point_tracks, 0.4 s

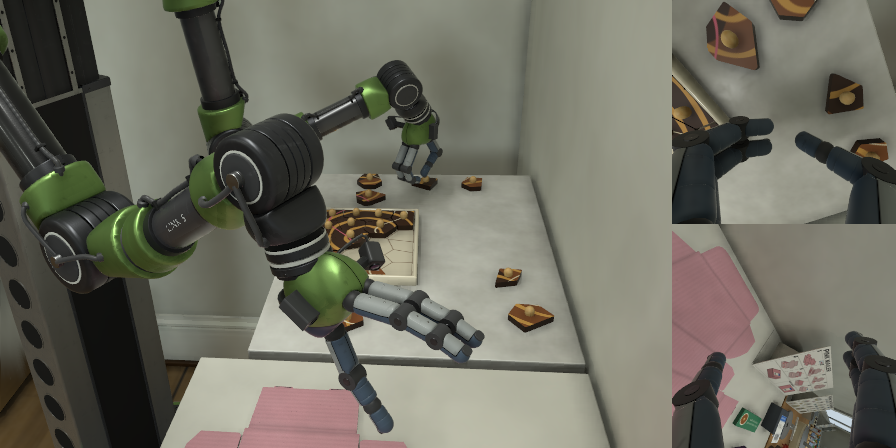R 72 140 622, 71 67 -20, 40 -62 -67, 126, tips 0 -75 146, 12 74 147, -12 74 147. L 178 -96 1514, 2 89 45, 71 -33 62, 21, tips 0 19 129, 12 -18 131, -12 -19 130. Base. Camera 687, -4 -88 -47
0: (320.2, 287.6, 0.646)
1: (379.5, 416.7, 0.671)
2: (458.6, 338.7, 0.573)
3: (0.000, -0.075, 0.146)
4: (0.012, 0.074, 0.147)
5: (-0.012, 0.074, 0.147)
10: (419.2, 125.5, 1.460)
11: (423.3, 175.7, 1.527)
12: (411.3, 181.2, 1.502)
13: (0.000, 0.019, 0.129)
14: (0.012, -0.018, 0.131)
15: (-0.012, -0.019, 0.130)
base: (0.000, 0.000, 0.000)

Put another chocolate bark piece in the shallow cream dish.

0: (320.4, 287.2, 0.647)
1: (379.6, 416.3, 0.672)
2: (458.7, 338.2, 0.574)
10: (427.2, 116.3, 1.533)
11: (430.0, 164.5, 1.600)
12: (420.4, 170.1, 1.572)
